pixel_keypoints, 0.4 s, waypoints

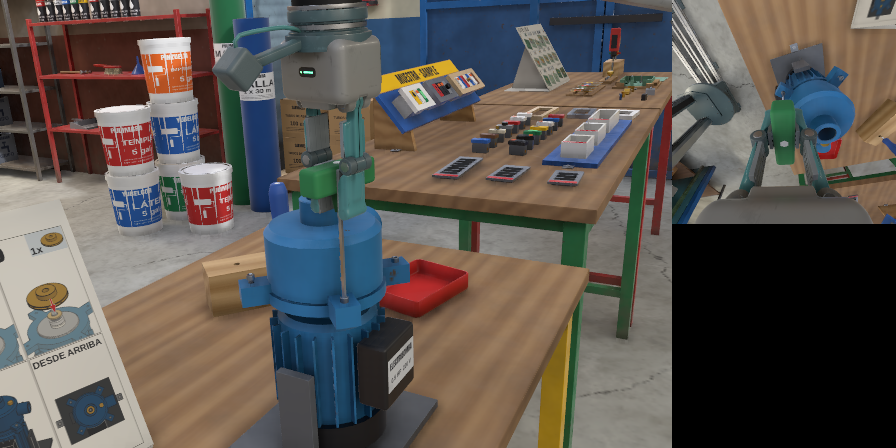R 1 -24 554, 5 94 34, -72 -20 67, 20. Base. Camera 451, -5 -95 -31

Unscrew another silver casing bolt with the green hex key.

R499254502518461533486468469 B500500500
